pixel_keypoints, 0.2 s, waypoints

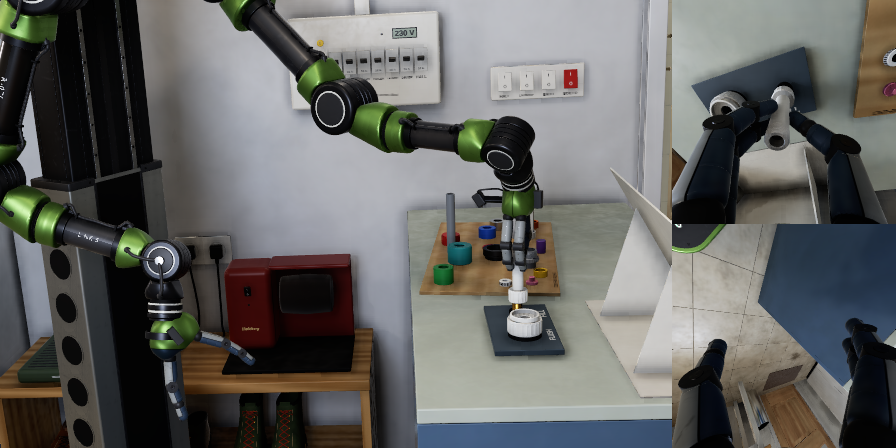R -214 282 1584, 60 78 17, 75 -62 23, 126, tips 0 -75 146, 12 74 147, -12 74 147. L 335 68 1650, 4 98 21, 45 -20 87, 9, tips 0 12 145, 12 -15 146, -12 -14 146. Base. Camera 1500, -5 -97 -26

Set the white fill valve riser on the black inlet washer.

R336660500t500500500i500500500m500500500 L681467502682560500678563505t500489495i500510496m500509496 B500500500
